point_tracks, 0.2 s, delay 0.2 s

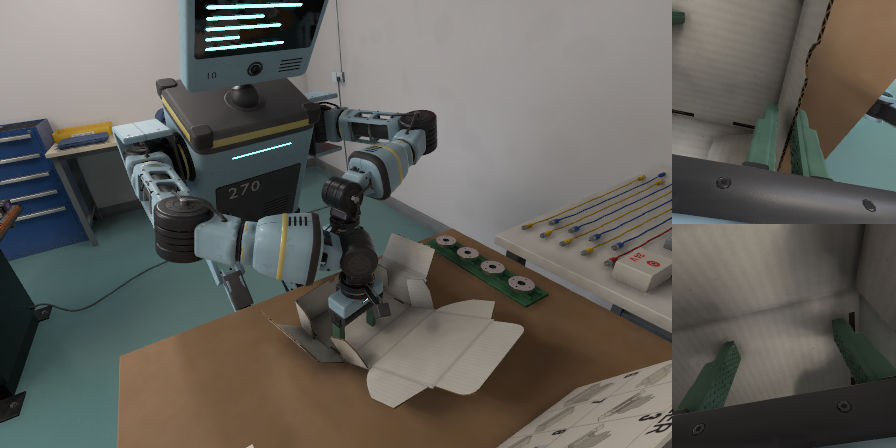R 43 230 763, 2 85 52, -73 37 -57, 84. L 33 119 877, 9 88 46, -68 -28 67, 13. Base. Camera 575, -9 -88 -46
0: (355.5, 288.1, 0.700)
1: (371.4, 317.8, 0.793)
2: (337.6, 344.1, 0.733)
10: (344.6, 228.7, 0.822)
11: (343.9, 268.9, 0.888)
12: (353.3, 273.8, 0.866)
base: (0.000, 0.000, 0.000)

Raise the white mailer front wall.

0: (355.8, 294.2, 0.707)
1: (370.9, 322.5, 0.801)
2: (337.4, 349.1, 0.741)
10: (345.9, 230.5, 0.822)
11: (346.9, 271.4, 0.884)
12: (352.7, 274.4, 0.871)
